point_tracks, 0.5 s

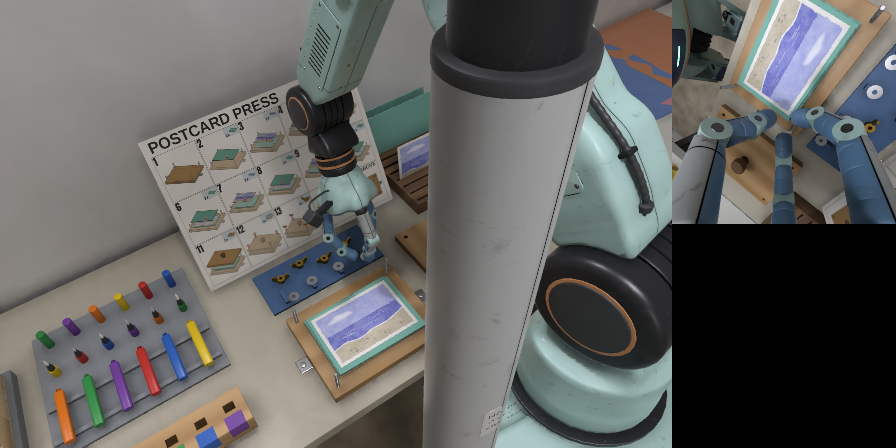R 44 42 827, 27 85 46, -45 -32 84, 18, tips 0 -17 147, 15 8 147, -15 8 146. Base. Camera 1559, -8 -66 -75
0: (342.7, 184.5, 0.771)
1: (367.4, 252.9, 0.811)
2: (356.0, 244.6, 0.843)
3: (0.000, -0.017, 0.147)
4: (0.015, 0.008, 0.147)
5: (-0.015, 0.008, 0.146)
base: (0.000, 0.000, 0.000)

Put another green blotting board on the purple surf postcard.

0: (392.5, 137.3, 0.791)
1: (408.0, 203.9, 0.847)
2: (395.3, 194.9, 0.876)
3: (0.000, -0.018, 0.147)
5: (-0.015, 0.009, 0.146)
